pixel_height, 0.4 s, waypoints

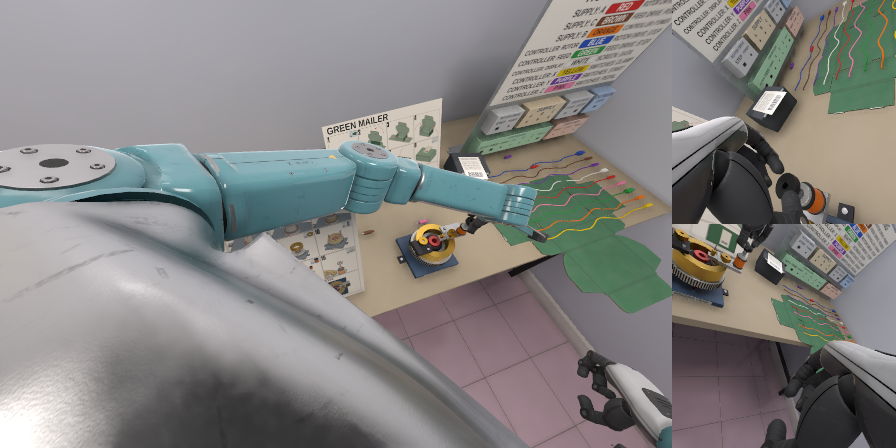R 449 511 -37, 0 100 0, 46 0 89, 16, tips 16 25 107, 17 69 107, 6 43 74. L 369 523 330, 0 100 0, -41 0 -91, 12, tips 18 -29 106, 18 -68 107, 6 -43 72. Base. Head 39 58. Camera 673, 0 85 53, 100 0 0

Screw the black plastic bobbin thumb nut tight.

R577385162500500500499i502499500m500500500 L469221151501516500496t500496498i500504498m500500500 B500500499
